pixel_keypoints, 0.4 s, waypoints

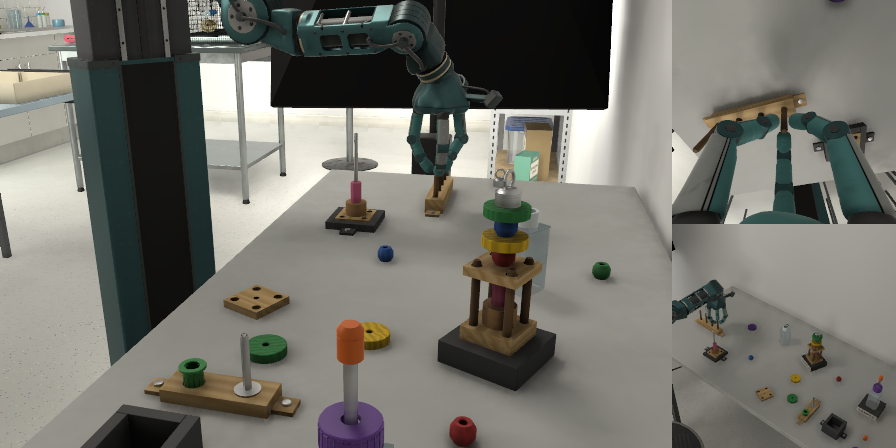R 177 -103 1170, 1 94 33, -87 17 -46, 14, tips 0 -15 153, 14 8 153, -14 8 153. Base. Camera 372, -1 -94 -33

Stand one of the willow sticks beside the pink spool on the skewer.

R603304499605407496596408502t500506500i494496500m506496500 B500500500
